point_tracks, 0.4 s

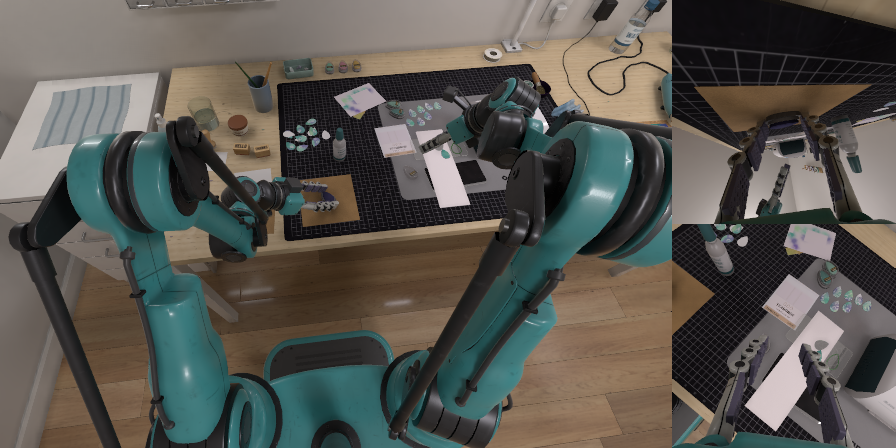R 253 -210 848, -28 6 96, 82 -50 27, 49. L -27 -74 886, 68 -5 73, -50 -76 42, 49. Camera 1513, 0 -48 -88
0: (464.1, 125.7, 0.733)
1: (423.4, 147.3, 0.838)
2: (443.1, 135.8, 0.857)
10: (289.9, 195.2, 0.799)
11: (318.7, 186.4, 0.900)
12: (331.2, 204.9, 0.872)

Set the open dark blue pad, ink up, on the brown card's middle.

0: (483.8, 128.8, 0.718)
1: (435.0, 137.8, 0.816)
2: (455.2, 126.5, 0.834)
10: (290.2, 195.5, 0.800)
11: (319.2, 187.6, 0.901)
12: (330.7, 204.6, 0.875)
